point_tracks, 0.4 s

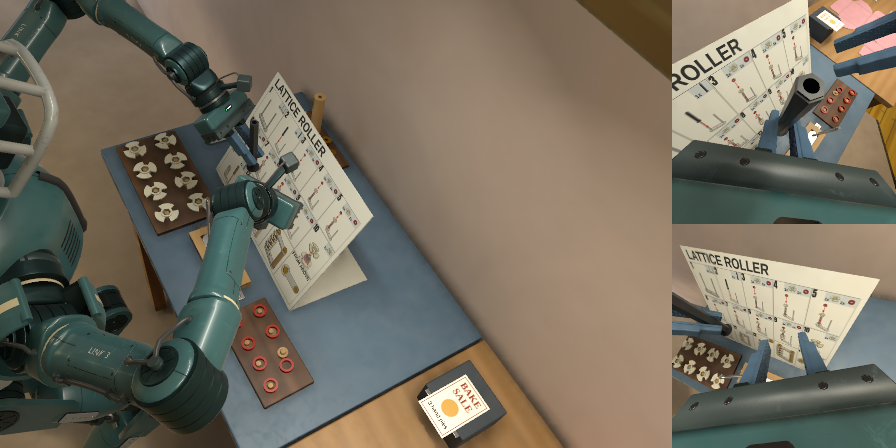R -93 -42 1079, 25 -6 97, 86 47 -20, 39. L -161 -133 1156, 51 74 43, -49 67 -56, 15. Base. Camera 1131, 13 -58 -81
0: (259.3, 201.4, 0.963)
1: (270.3, 192.3, 1.085)
2: (297.8, 207.4, 1.073)
10: (215.6, 103.7, 1.104)
11: (247.4, 160.1, 1.146)
12: (257.7, 149.1, 1.166)
base: (0.000, 0.000, 0.000)

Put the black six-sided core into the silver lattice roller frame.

0: (258.9, 201.5, 0.963)
1: (270.1, 192.4, 1.084)
2: (297.5, 207.5, 1.073)
10: (215.2, 103.5, 1.103)
11: (249.4, 157.5, 1.150)
12: (255.2, 151.3, 1.161)
base: (-0.106, 0.018, 0.000)
